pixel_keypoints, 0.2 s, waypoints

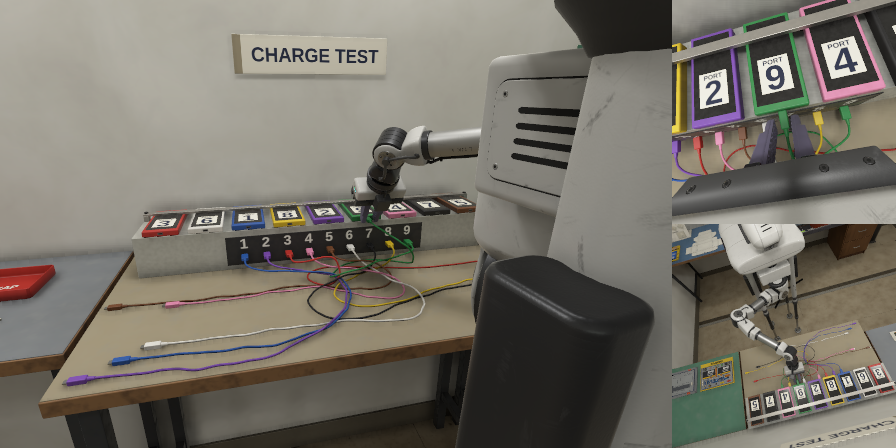R 82 -18 924, -13 59 80, 97 -8 21, 21. Base. Camera 410, 0 -94 -33

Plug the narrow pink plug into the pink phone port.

R542431479522482480539481481 B500500500
